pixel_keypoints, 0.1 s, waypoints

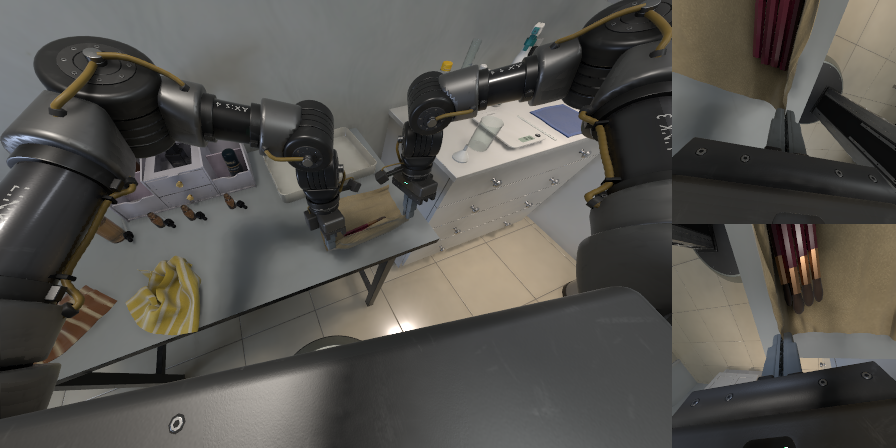R 200 -31 618, 10 72 69, -41 -60 69, 2. L -14 48 564, 9 72 69, 41 61 -68, 2. Base. Head -11 55. Camera 562, 0 -57 -82

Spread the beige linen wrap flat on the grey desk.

R571417521569478513566474505 L483462525492523515490518506 B500500500
